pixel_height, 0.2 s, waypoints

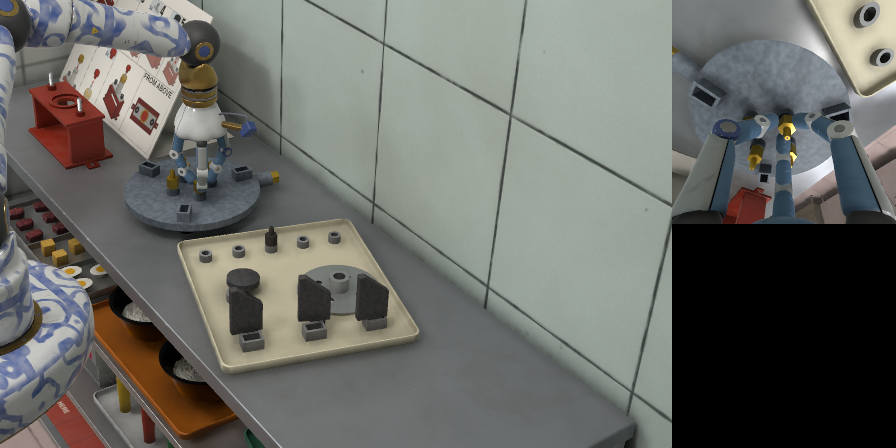R -195 966 1690, 1 100 0, -78 0 -63, 20, tips 0 -16 146, 15 11 146, -17 9 147. Base. Camera 1040, 2 53 85, 100 -4 0

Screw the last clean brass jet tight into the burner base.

R202176078500462500508t500495500i504501499m498501499 B500500500
